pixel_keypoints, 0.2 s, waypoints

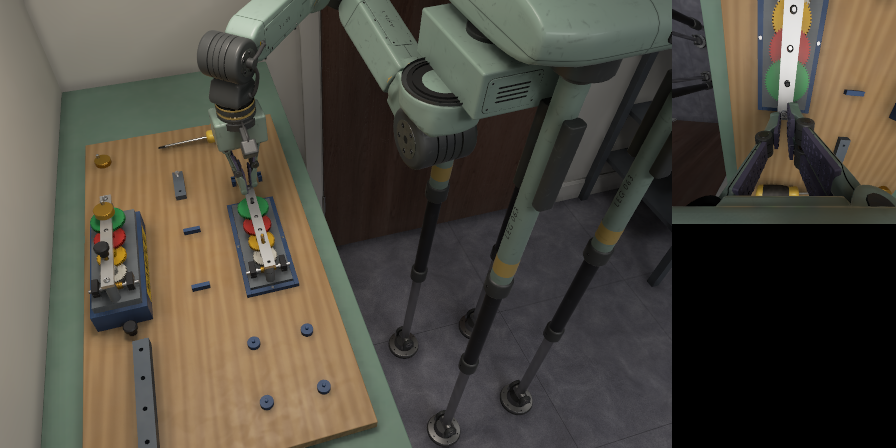R -161 -82 1009, -1 67 74, -93 26 -24, 7. Base. Camera 791, 1 -67 -74

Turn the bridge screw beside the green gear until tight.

R406353499418436492409429506 B500500500
